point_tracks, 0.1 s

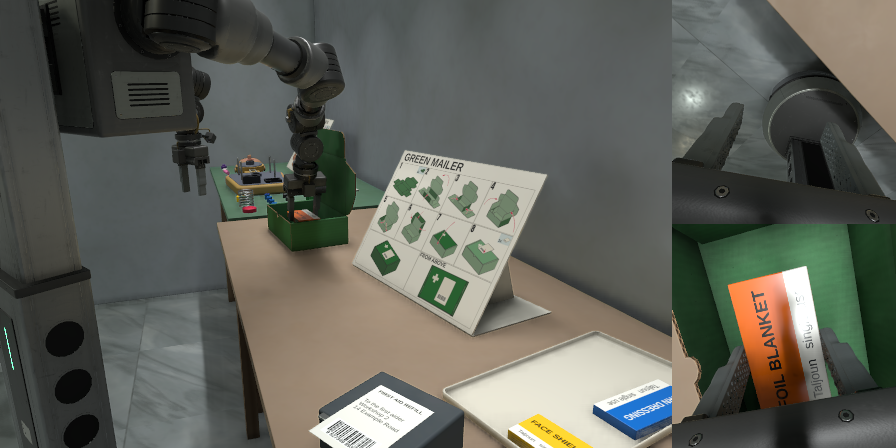R -93 -27 1456, -7 87 48, 93 -12 35, 61. L -390 -95 1406, 3 96 27, 74 16 -66, 70. Base. Camera 1200, -2 -96 -26
0: (304.3, 174.7, 1.398)
1: (288.7, 215.0, 1.442)
2: (315.9, 211.9, 1.470)
10: (188.3, 144.4, 1.374)
11: (202.2, 190.2, 1.377)
12: (184.1, 186.4, 1.436)
base: (0.000, 0.000, 0.000)

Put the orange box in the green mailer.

0: (304.7, 185.6, 1.406)
1: (289.4, 225.3, 1.450)
2: (316.1, 222.0, 1.478)
10: (188.2, 144.5, 1.375)
11: (202.1, 190.2, 1.377)
12: (184.0, 186.5, 1.436)
